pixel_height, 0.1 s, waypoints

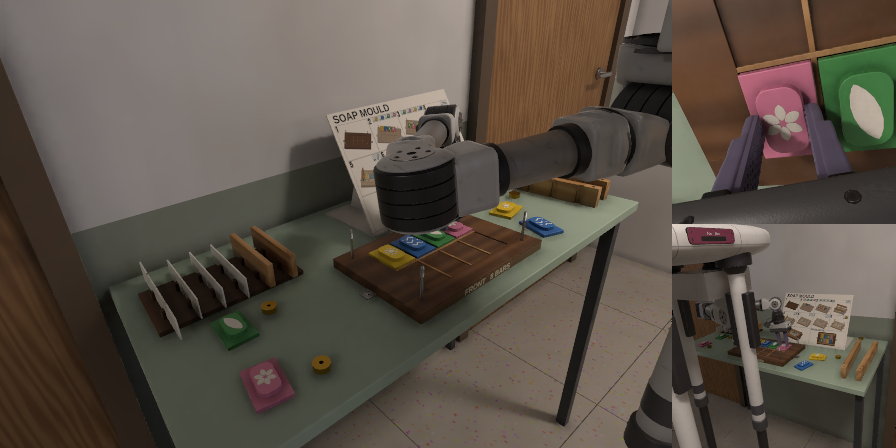R 224 403 814, 13 99 7, -79 15 -59, 33. Base. Camera 445, -3 44 90, 100 7 0

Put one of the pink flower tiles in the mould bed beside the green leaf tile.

R449220040500500500511 B501500500
